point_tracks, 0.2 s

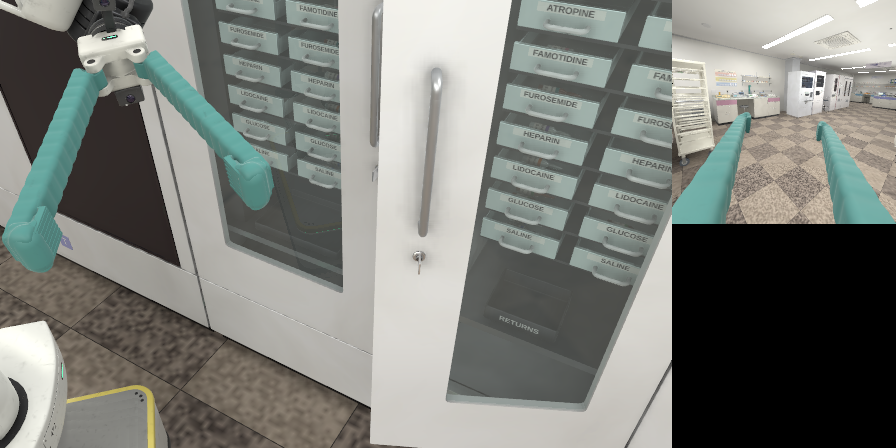R -170 -8 528, 34 67 -66, -94 29 -19, 173. Camera 1531, -2 -78 -63
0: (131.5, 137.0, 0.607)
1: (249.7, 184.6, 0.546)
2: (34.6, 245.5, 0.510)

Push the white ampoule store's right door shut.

0: (149.1, 155.0, 0.598)
1: (261.5, 213.9, 0.552)
2: (96.2, 270.9, 0.511)
